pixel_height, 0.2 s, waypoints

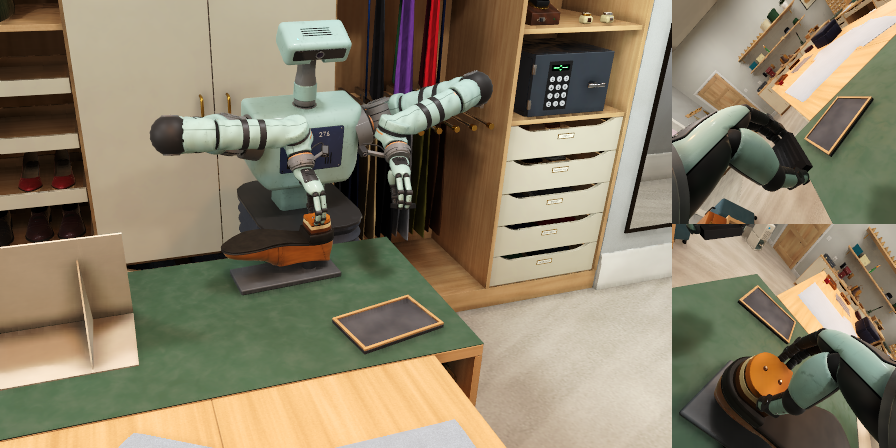R -38 637 1408, 2 100 -1, 38 -1 -93, 47, tips 13 8 105, 18 68 105, 3 69 105. L 158 602 1405, 1 94 -34, -21 33 92, 45, tips 12 -12 105, 17 -68 105, 3 -69 105. Base. Camera 785, 1 42 91, 100 -2 0

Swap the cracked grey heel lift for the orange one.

R314216143500500500485t501514499i500491499m500495499 L398203183500500500485t503460486i500527494m501515496 B500500500
